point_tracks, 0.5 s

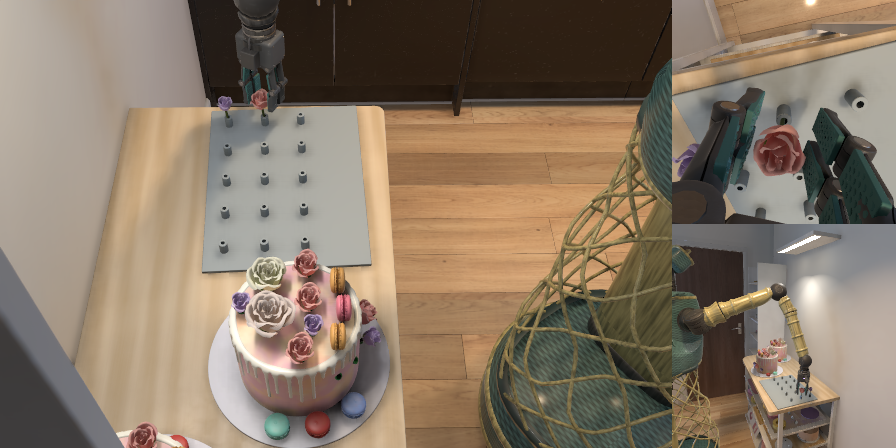R -147 -264 1554, -1 68 74, 89 34 -30, 43. Camera 1169, 0 -60 -80
0: (259.4, 43.5, 1.466)
1: (249.7, 89.0, 1.564)
2: (276.5, 98.1, 1.545)

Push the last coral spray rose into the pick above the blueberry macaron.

0: (257.4, 27.2, 1.431)
1: (247.7, 74.8, 1.529)
2: (274.9, 83.9, 1.510)
